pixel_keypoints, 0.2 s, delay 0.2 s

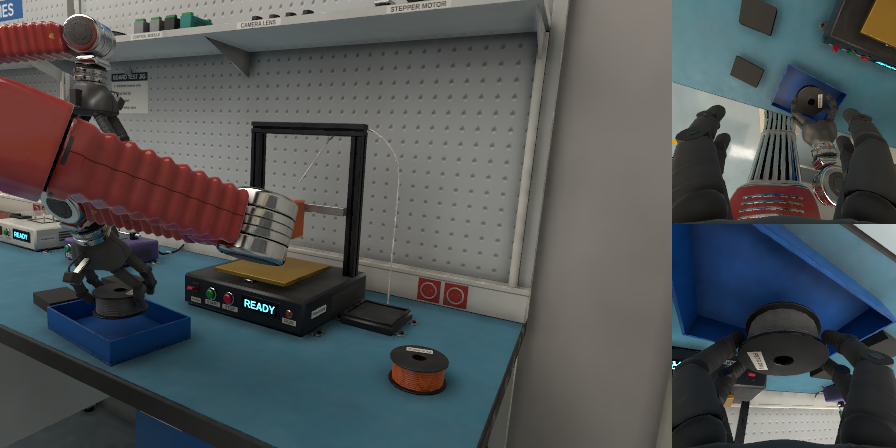R -425 136 867, -1 78 63, -99 -7 8, 86, tips 19 -52 147, 18 50 146, -18 51 147, -18 -53 146. L -489 -127 893, -6 99 15, 98 9 -20, 126, tips 18 74 147, 18 -74 147, -18 -74 147, -18 74 147. Camera 1226, 6 -99 -15

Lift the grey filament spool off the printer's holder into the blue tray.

R265562506307630506262623505t500530497i500456491m500456492r500546492 L257313500290408500228401500
